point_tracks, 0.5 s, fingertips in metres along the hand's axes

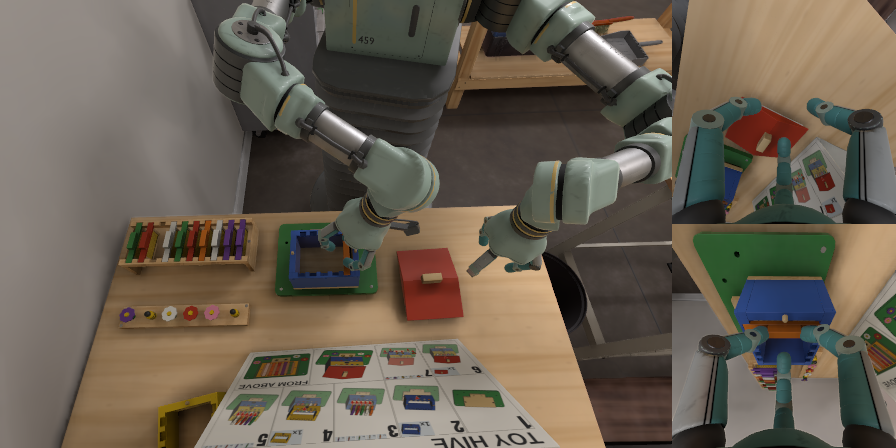R 10 46 639, -35 44 83, -45 70 -56, 35, tips 0 -28 147, 25 15 147, -17 10 144. L 298 68 632, 2 46 89, 90 38 -22, 59, tips 0 38 146, 33 -19 147, -33 -19 147. Base. Camera 705, -3 -46 -89
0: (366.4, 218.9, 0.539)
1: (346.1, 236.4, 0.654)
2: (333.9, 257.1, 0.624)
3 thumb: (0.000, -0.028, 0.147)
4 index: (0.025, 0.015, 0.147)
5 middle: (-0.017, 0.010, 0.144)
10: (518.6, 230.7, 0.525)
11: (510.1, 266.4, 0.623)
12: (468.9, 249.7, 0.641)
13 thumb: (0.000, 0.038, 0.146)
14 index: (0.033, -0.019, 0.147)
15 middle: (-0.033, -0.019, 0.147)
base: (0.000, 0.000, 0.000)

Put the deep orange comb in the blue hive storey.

0: (366.6, 219.8, 0.540)
1: (347.2, 235.0, 0.658)
2: (332.7, 259.6, 0.621)
3 thumb: (0.000, -0.034, 0.147)
4 index: (0.030, 0.018, 0.147)
5 middle: (-0.024, 0.013, 0.145)
10: (518.5, 231.0, 0.525)
11: (510.3, 266.6, 0.623)
12: (468.7, 249.9, 0.641)
14 index: (0.033, -0.019, 0.146)
15 middle: (-0.033, -0.019, 0.146)
